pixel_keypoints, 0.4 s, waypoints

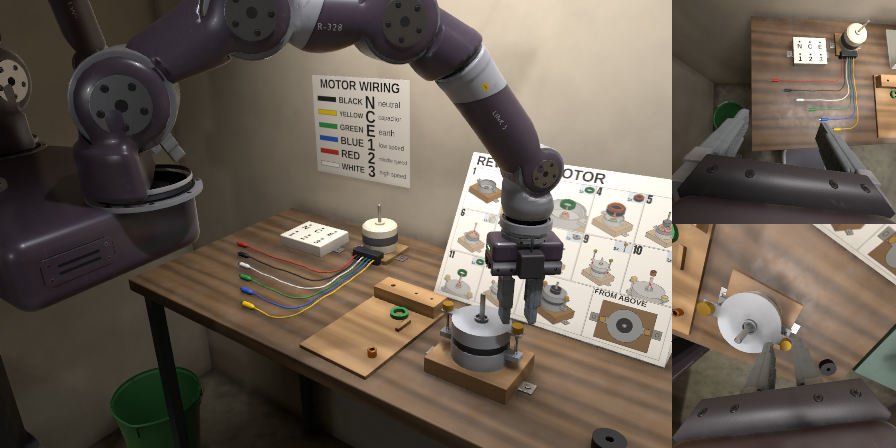R 269 131 825, 4 93 37, 100 -2 -4, 27. L -360 -157 1177, 43 67 61, 64 25 -73, 94. Base. Camera 571, -5 -93 -37

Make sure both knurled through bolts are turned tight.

R673489504656609487677595520 L294321500342395500320382500 B500500500
